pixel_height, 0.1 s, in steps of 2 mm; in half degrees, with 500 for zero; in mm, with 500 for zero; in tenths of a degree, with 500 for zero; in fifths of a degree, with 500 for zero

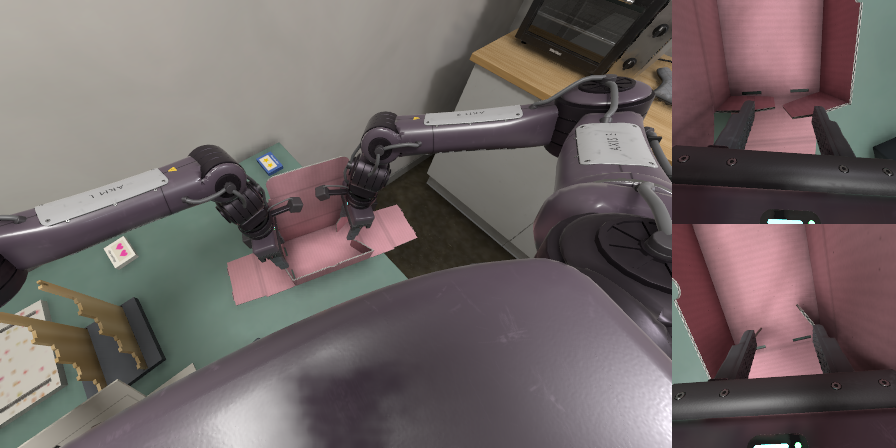R 31 615 349, -17 99 0, -24 -4 97, 59. L -133 609 268, 19 98 -4, 26 -9 -96, 60. Base. Head -26 60. Camera 1514, 0 87 50, 100 0 0

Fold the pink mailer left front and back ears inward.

R348223451498500498501 L280252450500500500501
